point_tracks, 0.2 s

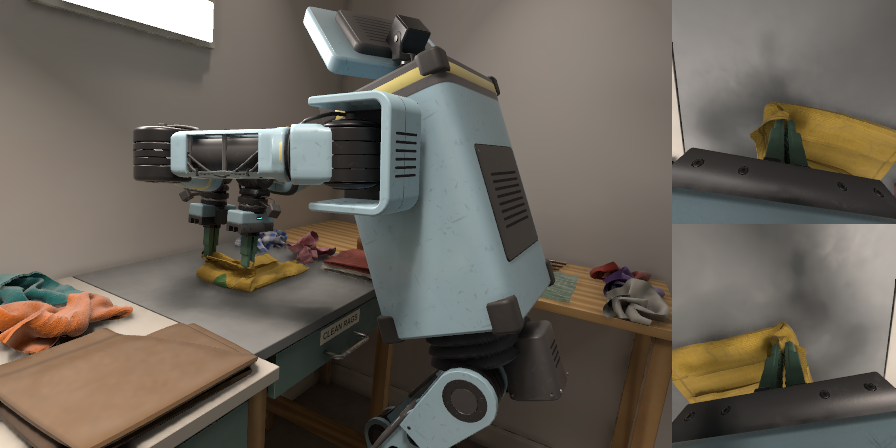R -209 88 1024, -11 99 12, -53 4 -85, 6. L -318 70 1088, -11 99 11, 52 -4 85, 2. Base. Camera 1192, 7 -98 -19
0: (251.0, 210.0, 1.010)
1: (250.5, 259.6, 1.035)
2: (242.9, 260.8, 1.013)
10: (212.8, 203.5, 1.074)
11: (212.3, 250.3, 1.098)
12: (205.4, 251.1, 1.079)
base: (0.000, 0.000, 0.000)

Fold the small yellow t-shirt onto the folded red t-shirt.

0: (251.3, 210.1, 1.011)
1: (250.6, 259.7, 1.035)
2: (243.3, 260.9, 1.014)
10: (212.9, 203.4, 1.075)
11: (212.4, 250.2, 1.098)
12: (205.3, 251.1, 1.079)
base: (0.002, -0.030, 0.000)
